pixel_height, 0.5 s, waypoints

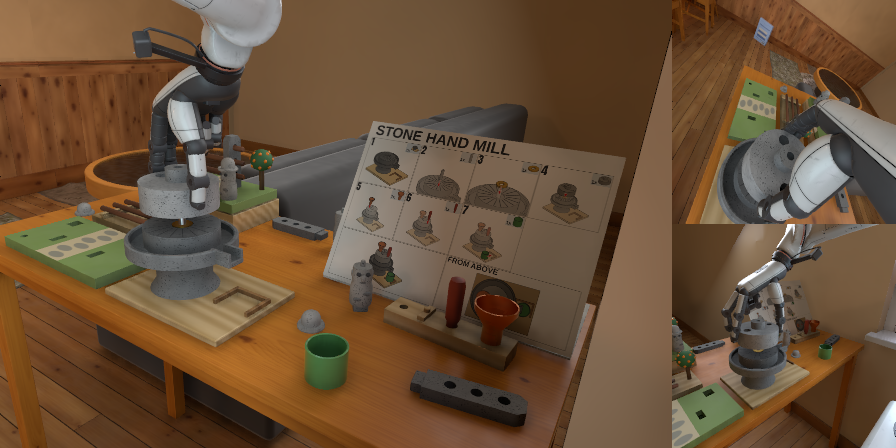R -230 227 749, -5 100 -3, -61 -1 79, 114, tips 21 1 177, 34 139 180, 8 135 178, -14 60 80, -31 59 72. Camera 414, 2 35 94, 100 -5 0

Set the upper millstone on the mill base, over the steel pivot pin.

R180187180500500500485t501528500i499493501m501481499r500500500l501500501
